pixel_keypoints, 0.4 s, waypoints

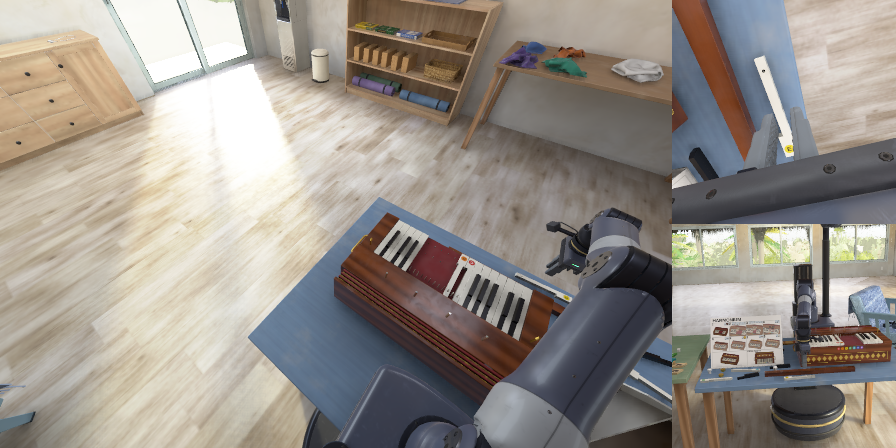R 682 143 770, 1 62 78, 57 -65 51, 17. Base. Camera 775, 0 -63 -78

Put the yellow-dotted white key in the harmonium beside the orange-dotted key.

R732563555704598545705581551 B500500500
